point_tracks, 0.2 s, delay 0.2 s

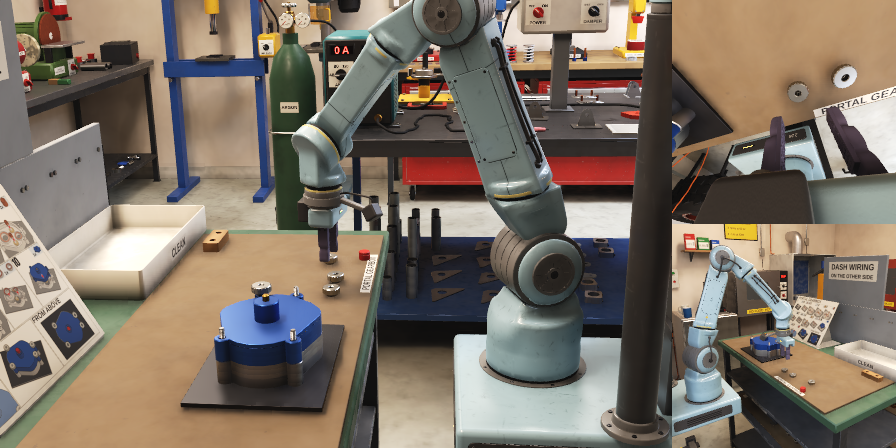R -18 51 1413, 2 95 30, 26 -29 92, 42. Base. Camera 563, -3 -95 -30
0: (322.4, 184.8, 1.377)
1: (319.3, 258.4, 1.384)
2: (329.4, 246.6, 1.441)
base: (0.000, 0.000, 0.000)

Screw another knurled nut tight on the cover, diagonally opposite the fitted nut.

0: (324.1, 202.7, 1.390)
1: (321.8, 275.7, 1.396)
2: (330.2, 263.2, 1.454)
